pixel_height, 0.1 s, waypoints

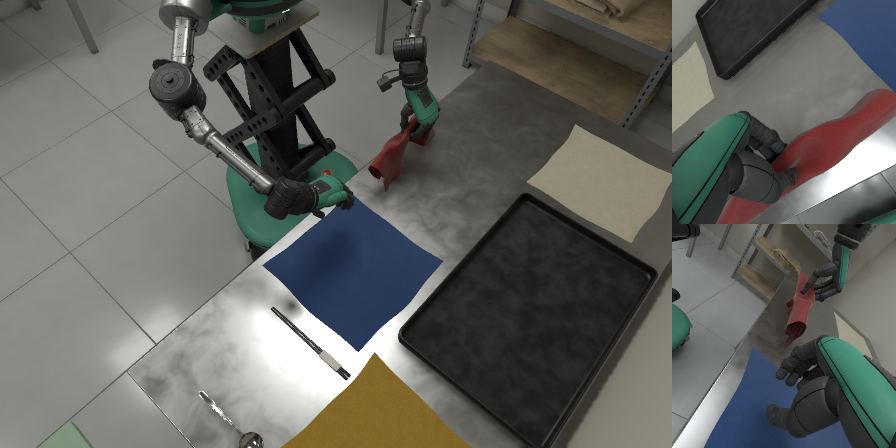R -19 951 711, 13 98 12, 67 -18 72, 30, tips 15 24 125, 21 69 125, 4 70 125, -13 70 122, -28 72 109. L 180 934 933, -24 95 20, -71 -31 63, 1, tips 17 -39 123, 21 -56 125, 4 -53 125, -13 -50 122, -28 -51 109. Base. Camera 1042, 0 82 57, 100 0 0

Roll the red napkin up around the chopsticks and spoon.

R327206090499500500499t500501500i500500500m500499500r500500500l500499500 L412138094500500499499t500489496i499507497m501503499r500501499l500500500 B500500500
